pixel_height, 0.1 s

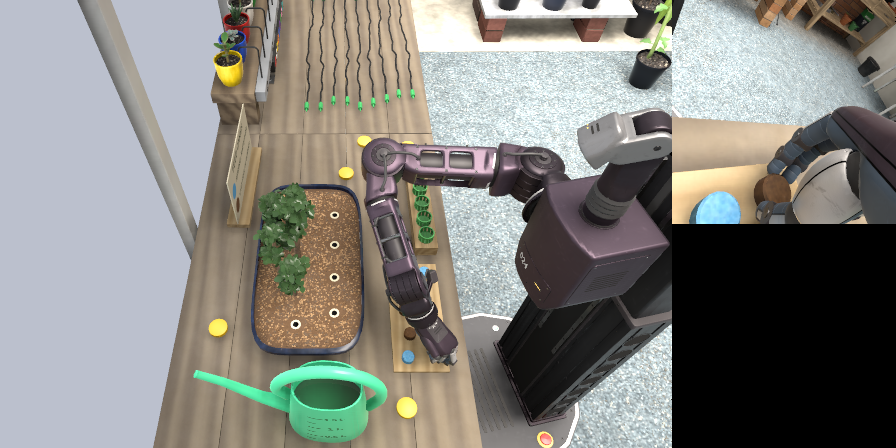R 213 1034 428, 0 100 0, 72 0 -70, 21, tips 12 23 104, 20 55 106, 5 58 105, -8 34 52, -18 33 47. Base. Camera 1060, 0 80 60, 100 1 0

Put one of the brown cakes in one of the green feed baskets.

R437348032500500500485t501508498i499495499m500496499r500500499l500500498
